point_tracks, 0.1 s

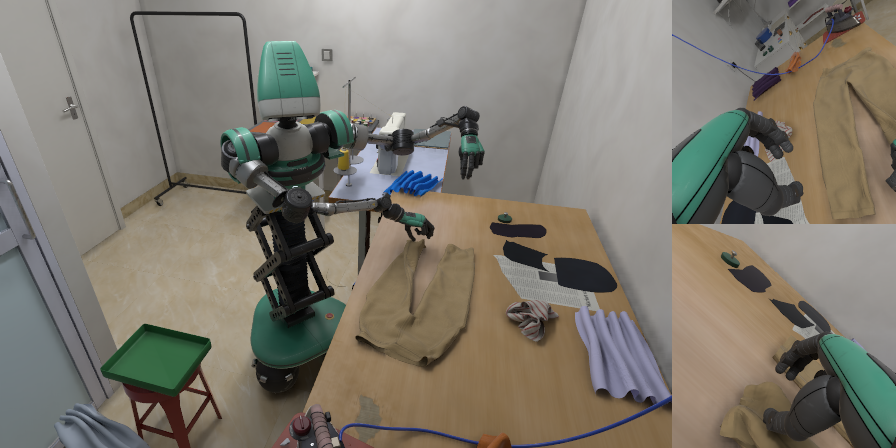R 335 49 1634, 33 82 48, 94 -26 -20, 42, tips 15 19 125, 24 75 125, 6 76 125, -10 40 66, -21 39 60. L 462 -180 1487, -1 94 35, 7 -35 93, 35, tips 15 -22 124, 23 -71 126, 6 -72 125, -10 -40 66, -22 -39 59. Base. Camera 1731, -1 -86 -51
0: (412.6, 210.3, 1.577)
1: (412.1, 237.5, 1.640)
2: (427.5, 233.5, 1.628)
3: (0.015, 0.019, 0.125)
4: (0.024, 0.075, 0.125)
5: (0.006, 0.076, 0.125)
6: (-0.010, 0.040, 0.066)
7: (-0.021, 0.039, 0.060)
10: (467.3, 139.2, 1.445)
11: (461.8, 171.0, 1.512)
12: (465.1, 174.6, 1.461)
13: (0.015, -0.022, 0.124)
14: (0.023, -0.071, 0.126)
15: (0.006, -0.072, 0.125)
16: (-0.010, -0.040, 0.066)
17: (-0.022, -0.039, 0.059)
base: (0.000, 0.000, 0.000)

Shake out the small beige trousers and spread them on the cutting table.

0: (412.5, 208.2, 1.573)
1: (411.7, 235.6, 1.636)
2: (427.4, 231.7, 1.624)
7: (-0.021, 0.039, 0.059)
10: (467.3, 139.2, 1.445)
11: (461.7, 171.0, 1.512)
12: (465.1, 174.6, 1.461)
15: (0.007, -0.073, 0.126)
17: (-0.021, -0.039, 0.059)
